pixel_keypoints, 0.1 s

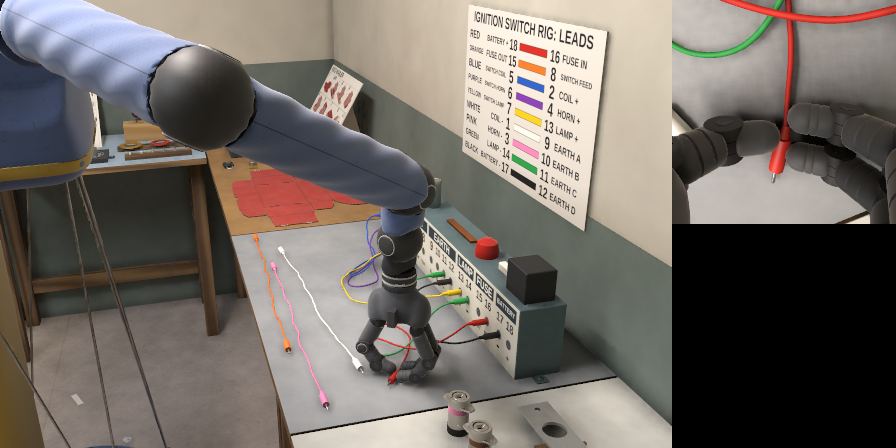R 111 270 1287, 2 93 37, 94 11 -33, 4, tips 0 -14 159, 15 12 160, -15 12 161. Base. Camera 737, -2 -93 -37

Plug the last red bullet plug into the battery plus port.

R561634500553720501568723499t500498499i500495500m500501499 B500500500
